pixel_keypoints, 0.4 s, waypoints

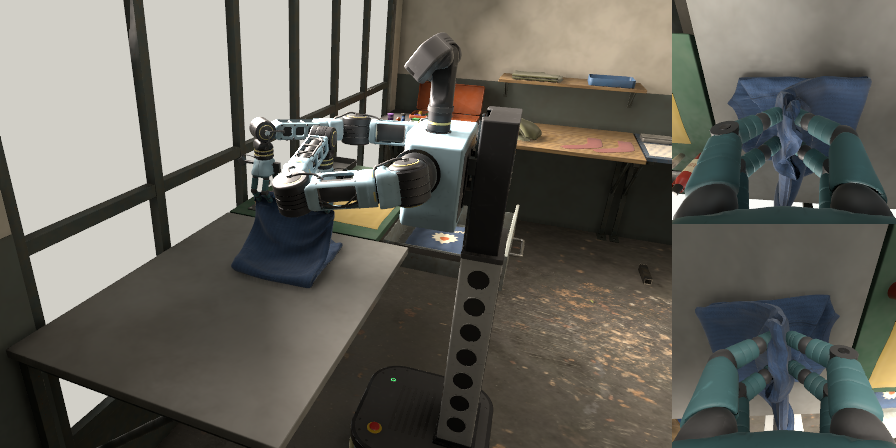R -222 -84 1641, -1 90 43, 37 -40 84, 3, tips 19 -11 128, 19 8 127, -19 10 128, -19 -8 128. L -39 -50 1579, -1 90 44, -34 41 -85, 1, tips 18 10 128, 19 -7 127, -19 -8 128, -19 10 129. Base. Camera 1512, 3 -91 -40

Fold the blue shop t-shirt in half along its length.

R425407495426461498428459493t500522488i500469479m500467477r500533476 L483420496483477498485474493t500479488i500530478m500533477r500465475 B496493500
